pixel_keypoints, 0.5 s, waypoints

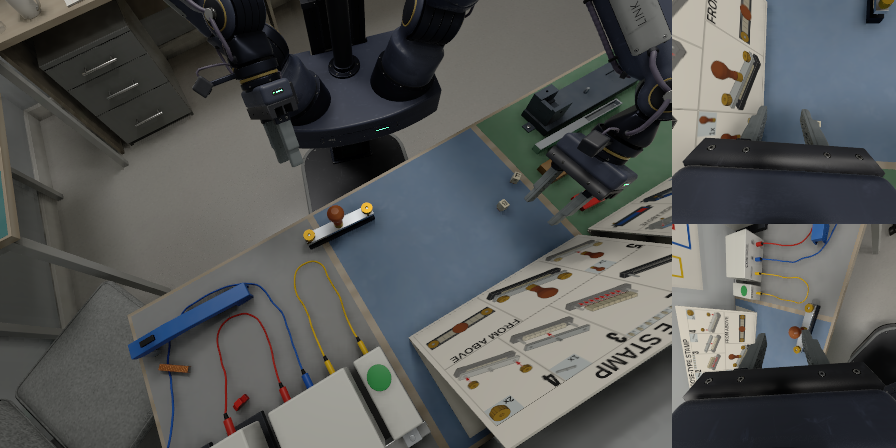R -83 -117 572, 29 85 44, -50 -26 83, 50. L 375 -31 590, -31 66 69, -41 -74 53, 48. Camera 705, -12 -38 -92

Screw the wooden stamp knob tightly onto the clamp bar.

done
